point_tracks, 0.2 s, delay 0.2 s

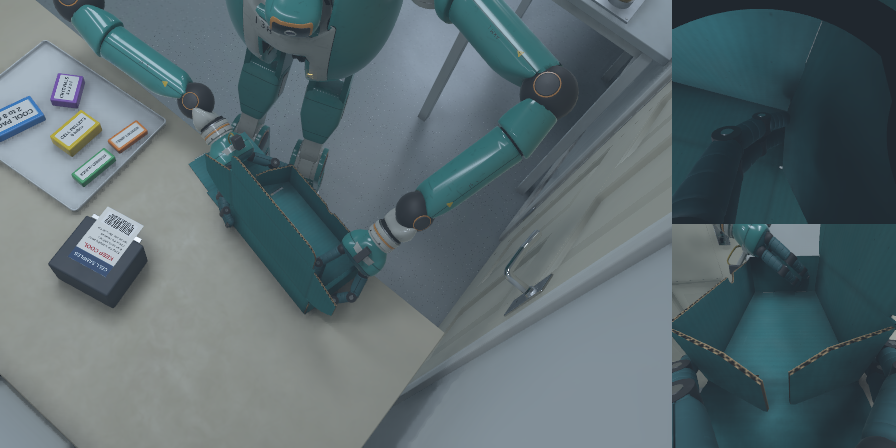R -145 -48 1211, 56 83 10, -73 54 -42, 126, tips 0 -89 136, 12 86 138, -12 83 140. L -32 121 1141, -74 61 27, 63 78 -3, 15, tips 0 28 148, 12 -2 144, -12 -7 146. Base. Camera 1963, 17 -42 -89
0: (228.3, 148.8, 1.200)
1: (290.2, 180.3, 1.242)
2: (233.4, 218.4, 1.181)
3: (0.000, -0.089, 0.136)
4: (0.012, 0.086, 0.138)
5: (-0.012, 0.083, 0.140)
10: (366.1, 249.0, 1.108)
11: (323.9, 294.4, 1.140)
12: (312.1, 279.8, 1.141)
13: (0.000, 0.028, 0.148)
14: (0.012, -0.002, 0.144)
15: (-0.012, -0.007, 0.146)
base: (0.000, 0.000, 0.000)

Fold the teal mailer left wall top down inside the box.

0: (228.2, 149.2, 1.201)
1: (290.2, 180.6, 1.243)
2: (233.4, 218.8, 1.182)
3: (0.000, -0.084, 0.138)
4: (0.012, 0.084, 0.139)
10: (365.7, 249.2, 1.109)
11: (323.7, 294.6, 1.142)
12: (311.6, 279.7, 1.143)
13: (0.000, 0.025, 0.147)
14: (0.012, -0.007, 0.148)
15: (-0.012, -0.008, 0.147)
